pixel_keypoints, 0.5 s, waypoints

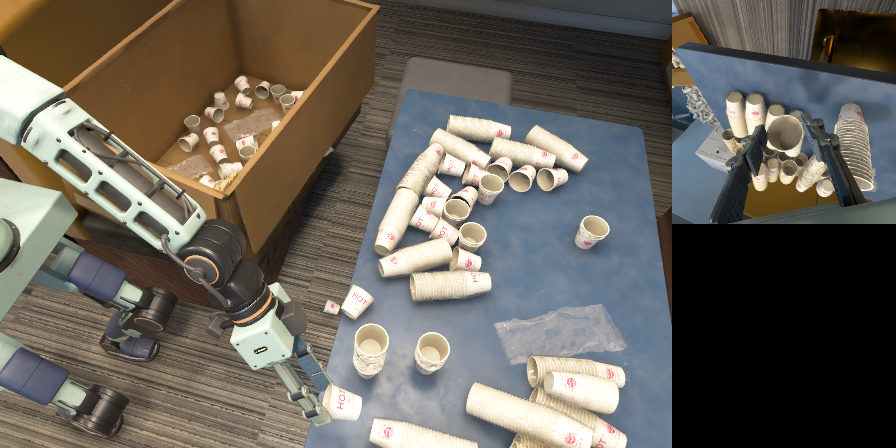R -25 256 707, 46 78 42, 2 -48 87, 52. Camera 1603, 0 -58 -82

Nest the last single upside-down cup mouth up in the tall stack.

R442650447500751448473729440
